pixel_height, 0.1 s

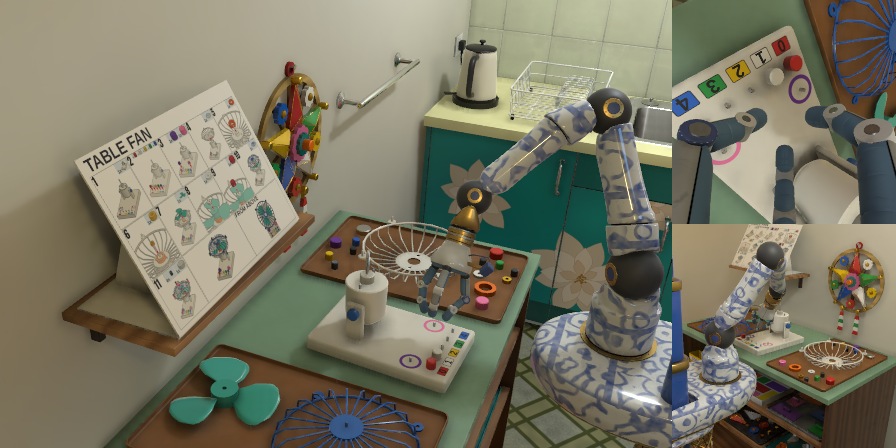R 227 891 1279, -31 83 -46, -93 -37 -4, 39, tips 0 -26 147, 26 15 146, -22 14 147. Base. Camera 1007, 1 47 88, 100 -2 0

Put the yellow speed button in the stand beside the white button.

R423288131511501499497t500500500i496498501m500499500 B500500500
